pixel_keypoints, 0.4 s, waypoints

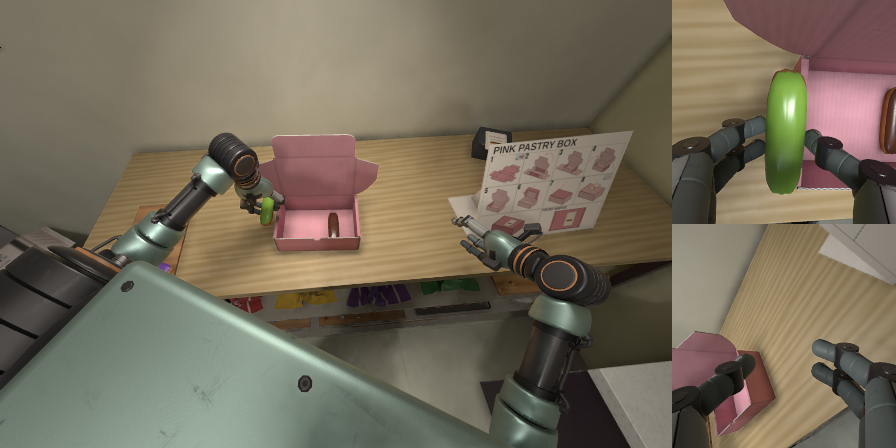R 308 19 612, -25 -30 92, 61 69 39, 49, tips 0 -34 146, 12 32 146, -12 32 146. L -198 -47 726, 3 38 92, 100 -3 -2, 31, tips 0 25 146, 12 -22 146, -12 -23 146. Base. Camera 696, 0 -57 -83

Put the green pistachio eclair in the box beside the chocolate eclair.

R669540500620495498633527502t500500500i500500500m500500500 L456446516472477513459477514t500494499i500504499m500504499 B500500500
